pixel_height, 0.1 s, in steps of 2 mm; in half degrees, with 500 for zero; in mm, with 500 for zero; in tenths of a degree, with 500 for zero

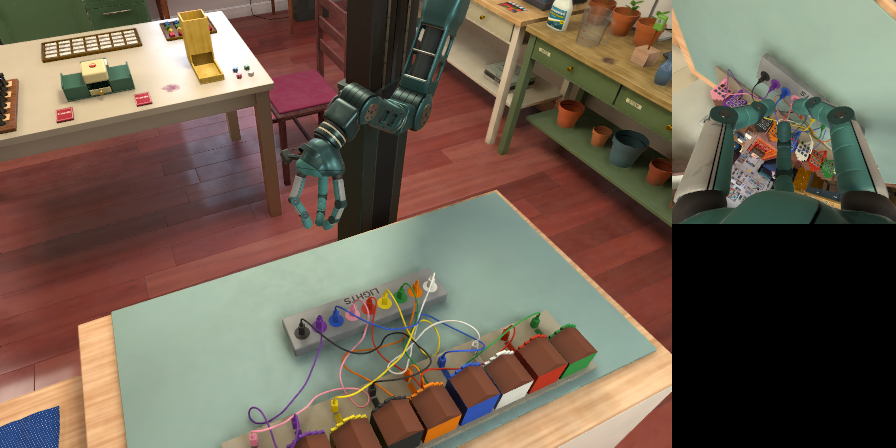R -34 665 693, -6 85 -52, 91 26 32, 25, tips 0 -21 153, 18 10 153, -18 10 152. Base. Camera 1708, 0 70 72, 100 0 0

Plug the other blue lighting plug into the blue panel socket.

done
